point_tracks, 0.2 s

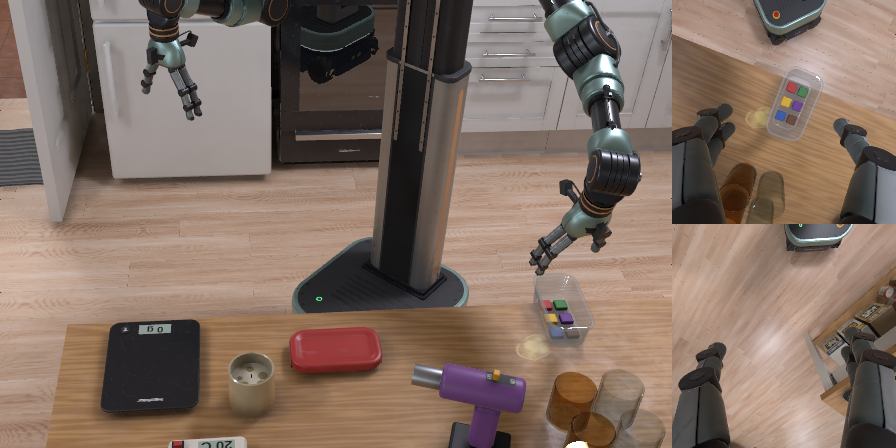R -357 -267 1908, -4 79 61, 78 41 -47, 126, tips 0 -75 146, 12 74 147, -12 74 147. L 428 57 1644, -11 60 79, 92 -24 32, 112, tips 0 65 145, 12 -64 147, -12 -64 147. Camera 2005, 4 -79 -61
0: (164.5, 47.6, 1.834)
1: (145.5, 87.0, 1.942)
2: (192.7, 110.5, 1.873)
3: (0.000, -0.075, 0.146)
4: (0.012, 0.074, 0.147)
5: (-0.012, 0.074, 0.147)
10: (588.5, 214.3, 1.550)
11: (596.0, 245.0, 1.665)
12: (536.4, 263.2, 1.624)
13: (0.000, 0.065, 0.145)
14: (0.012, -0.064, 0.147)
15: (-0.012, -0.064, 0.147)

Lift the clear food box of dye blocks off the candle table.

0: (164.5, 47.6, 1.834)
1: (145.5, 87.1, 1.942)
2: (192.7, 110.5, 1.873)
10: (595.4, 221.1, 1.548)
11: (608.7, 256.6, 1.655)
12: (541.3, 263.0, 1.634)
